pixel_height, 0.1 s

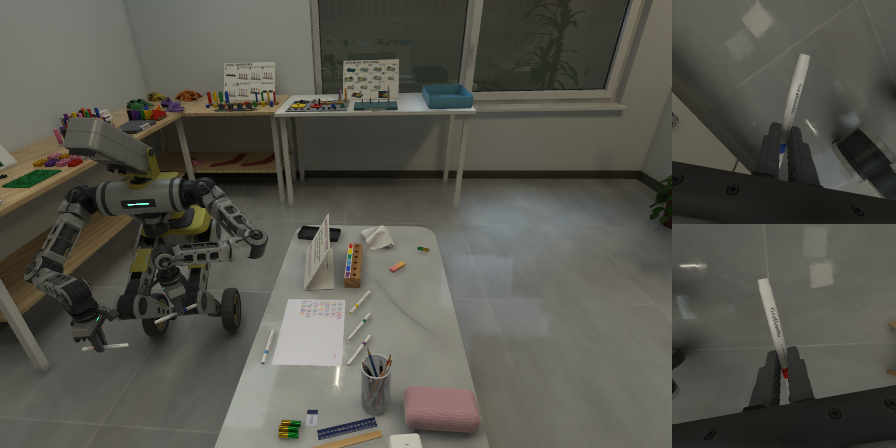R -746 867 844, 0 100 0, 9 0 -100, 10. L -545 841 967, 0 100 0, -61 0 79, 10. Base. Camera 919, -2 49 87, 100 4 0

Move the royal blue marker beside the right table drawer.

R100345053500500500490 L178309078500500500490 B533501528
